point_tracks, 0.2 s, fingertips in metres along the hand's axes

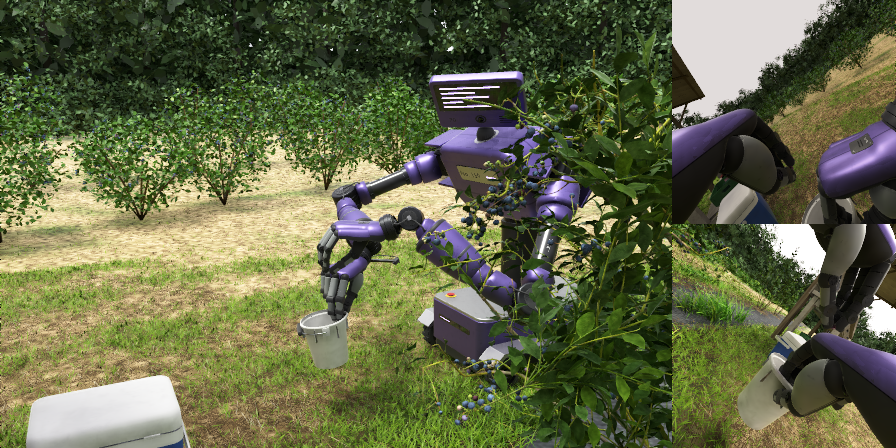R 16 334 2206, -20 97 -13, -50 -22 -84, 1, tips 27 74 216, 41 107 218, 11 95 220, -18 75 98, -39 73 89. L -19 147 2116, -49 83 26, 85 52 -5, 1, tips 26 -67 218, 37 -96 220, 7 -91 218, -22 -89 213, -48 -93 192. Camera 1123, -2 -98 -20
0: (345.8, 281.9, 2.222)
1: (340.7, 314.3, 2.215)
2: (337.9, 313.8, 2.198)
3 thumb: (0.027, 0.074, 0.216)
4 index: (0.041, 0.107, 0.218)
5 middle: (0.011, 0.095, 0.220)
6 ring: (-0.018, 0.075, 0.098)
7 little: (-0.039, 0.073, 0.089)
10: (346.6, 236.8, 2.085)
11: (332.1, 266.4, 2.115)
12: (327.1, 263.3, 2.116)
13 thumb: (0.026, -0.067, 0.218)
14 index: (0.037, -0.096, 0.220)
15 middle: (0.007, -0.091, 0.218)
16 ring: (-0.022, -0.089, 0.213)
17 little: (-0.048, -0.093, 0.192)

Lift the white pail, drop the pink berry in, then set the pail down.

0: (342.8, 272.6, 2.239)
1: (339.0, 305.0, 2.229)
2: (336.7, 304.5, 2.211)
3 thumb: (0.028, 0.096, 0.208)
4 index: (0.040, 0.098, 0.216)
5 middle: (0.009, 0.077, 0.211)
7 little: (-0.038, 0.073, 0.088)
10: (346.5, 237.0, 2.085)
11: (332.1, 266.6, 2.115)
12: (327.2, 263.6, 2.116)
13 thumb: (0.028, -0.075, 0.216)
14 index: (0.036, -0.087, 0.217)
